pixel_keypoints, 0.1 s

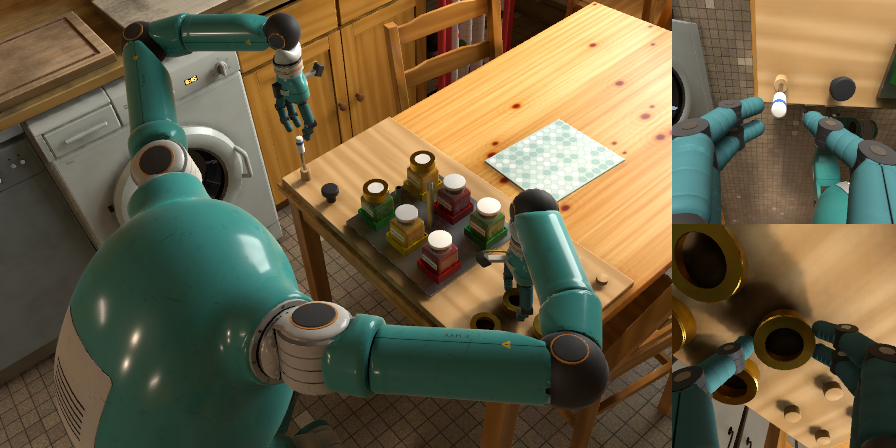R 338 139 1151, 11 68 73, 3 -73 68, 49, tips 0 -34 146, 12 32 147, -12 32 147. L -80 -210 1364, 10 68 73, 60 54 -59, 34, tips 0 26 145, 12 -25 147, -12 -25 147. Base. Camera 1747, -11 -68 -73

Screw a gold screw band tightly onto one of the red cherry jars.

R687548499682627504677593494t500515496i500489497m500489497 L455288500471366499455347501t500500500i500500500m500500500 B500500500
